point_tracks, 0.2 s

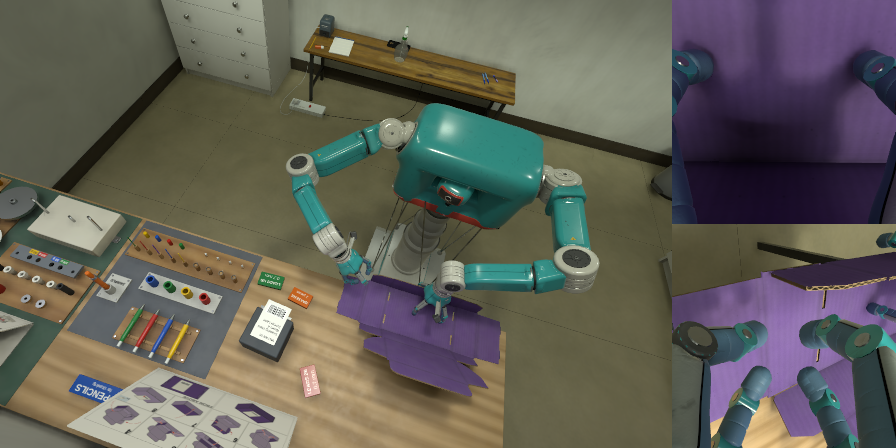R 81 168 1076, 47 59 65, 39 52 -76, 31, tips 0 -23 123, 22 0 124, 0 22 124, -21 0 124. L 307 268 1118, -9 57 82, -87 36 -34, 104, tips 0 59 123, 59 0 123, 0 -59 123, -59 0 123. Base. Camera 1077, 8 -52 -85
0: (343.1, 255.8, 0.997)
1: (356.9, 270.6, 1.095)
2: (364.0, 280.8, 1.056)
3: (0.000, -0.023, 0.123)
4: (0.022, 0.000, 0.124)
5: (0.000, 0.022, 0.124)
6: (-0.021, 0.000, 0.124)
10: (440.1, 289.1, 1.019)
11: (412.8, 312.2, 1.096)
12: (441.8, 295.8, 1.139)
13: (0.000, 0.059, 0.123)
14: (0.059, 0.000, 0.123)
15: (0.000, -0.059, 0.123)
16: (-0.059, 0.000, 0.123)
base: (0.000, 0.000, 0.000)

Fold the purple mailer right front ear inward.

0: (335.2, 251.0, 1.030)
1: (358.1, 266.9, 1.105)
2: (362.1, 273.2, 1.073)
3: (0.000, -0.015, 0.123)
4: (0.016, 0.000, 0.123)
5: (0.000, 0.016, 0.123)
6: (-0.015, 0.000, 0.124)
10: (438.4, 293.8, 1.033)
11: (411.1, 314.4, 1.116)
12: (440.9, 297.8, 1.155)
13: (0.000, 0.061, 0.123)
14: (0.055, 0.000, 0.125)
16: (-0.059, 0.000, 0.124)
